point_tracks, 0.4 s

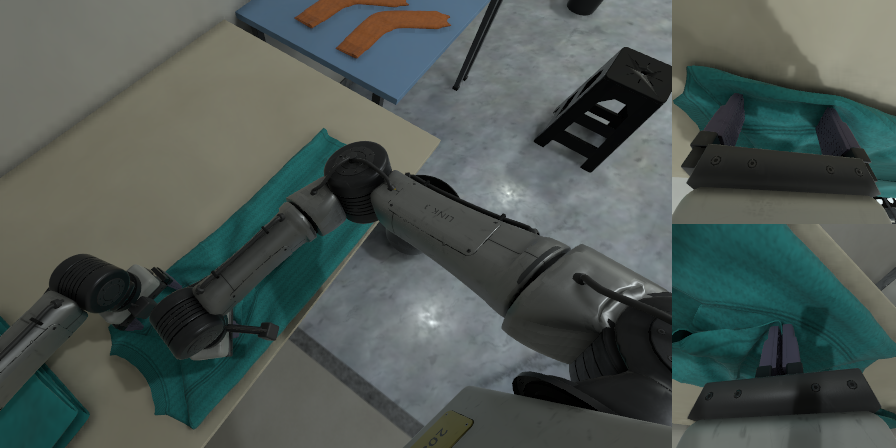R -209 207 588, 0 40 92, 12 91 -40, 3. L -374 159 625, 0 40 92, 61 -72 32, 90. Base. Head -37 66. Camera 653, 0 -40 -92
0: (201.7, 324.6, 0.478)
1: (226.7, 324.2, 0.592)
2: (226.4, 336.8, 0.583)
10: (113.6, 288.9, 0.515)
11: (173.3, 279.8, 0.642)
12: (130.4, 322.9, 0.607)
base: (0.000, 0.000, 0.000)
head: (-0.648, 1.157)

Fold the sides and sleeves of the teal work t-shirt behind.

0: (202.5, 327.1, 0.478)
1: (227.7, 327.0, 0.592)
2: (226.7, 338.0, 0.584)
10: (114.8, 289.4, 0.517)
11: (173.9, 280.2, 0.644)
12: (131.2, 323.3, 0.609)
